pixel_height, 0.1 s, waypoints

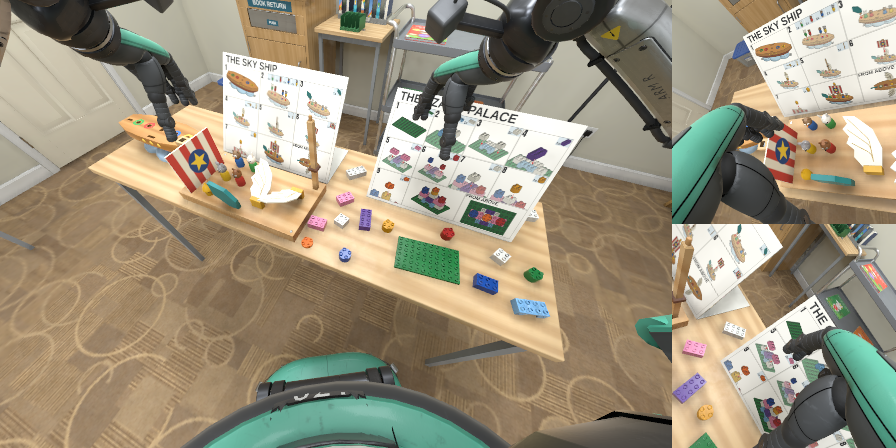R 172 223 358, 0 100 0, -12 0 99, 96, tips 15 -12 123, 23 105 124, 6 106 125, -10 39 70, -22 38 62. L -271 216 386, 0 100 0, 12 0 -99, 96, tips 15 12 123, 21 -106 124, 4 -106 125, -12 -107 122, -28 -104 102. Base. Camera 528, 1 82 58, 100 -2 0

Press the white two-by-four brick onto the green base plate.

R413132277500500500477t500516501i501482501m500484500r500501496l500501497 L180114312 B500501501
